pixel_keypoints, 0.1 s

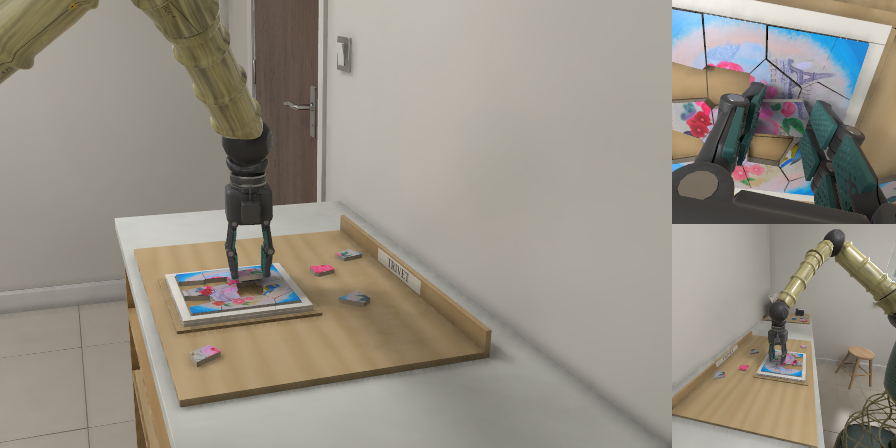R -158 74 1380, -2 95 30, 98 -4 20, 44. Camera 1342, 2 -96 -29

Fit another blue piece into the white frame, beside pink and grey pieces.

R411473487397569487429566487
